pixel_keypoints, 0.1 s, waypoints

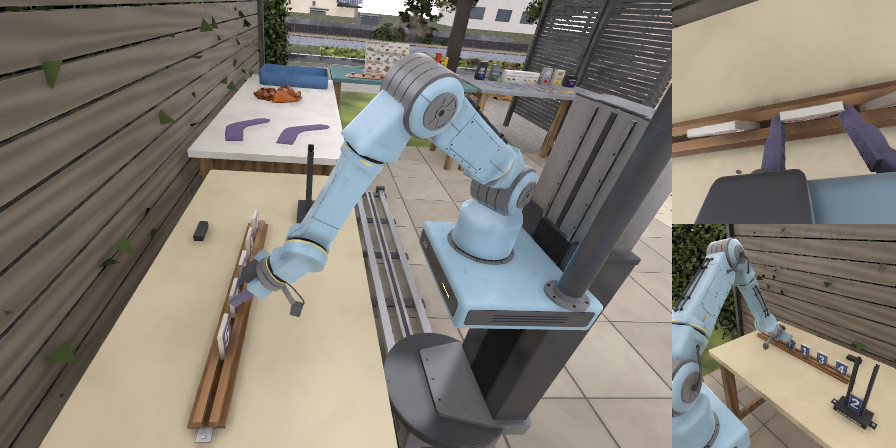R -203 154 712, -76 56 32, -4 -54 84, 55. Camera 596, 8 -84 -54

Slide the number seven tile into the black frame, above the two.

R442551479396615487404581477
